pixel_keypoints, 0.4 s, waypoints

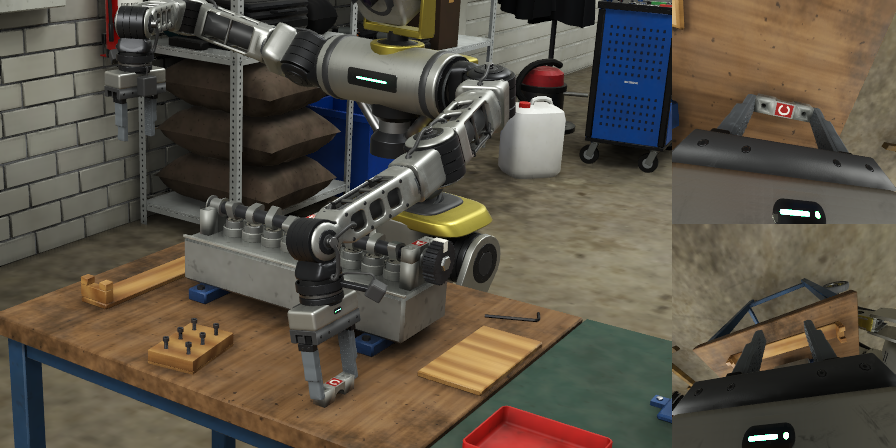R -383 -177 2119, -4 95 32, 66 -21 72, 54. L -3 225 1588, 13 97 20, -55 24 -80, 76. Base. Camera 738, 4 -95 -31

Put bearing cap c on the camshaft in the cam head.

R300269500286366500316357500 L484585497478721499514690495 B500500500
